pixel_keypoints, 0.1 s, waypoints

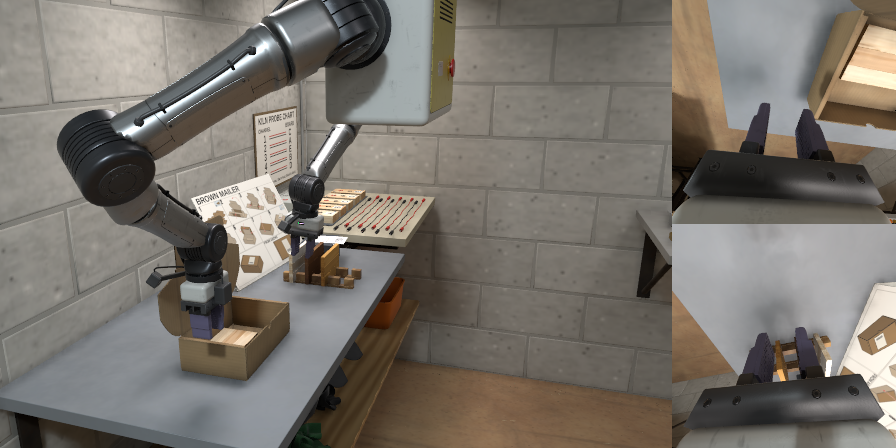R -91 74 1571, -8 95 30, -95 -16 26, 30. L -248 200 1119, 1 96 26, 30 -25 92, 34. Base. Camera 639, -1 -96 -27

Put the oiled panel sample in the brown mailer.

R483469544487531544471526543 L368565500379643500365661500 B500500500
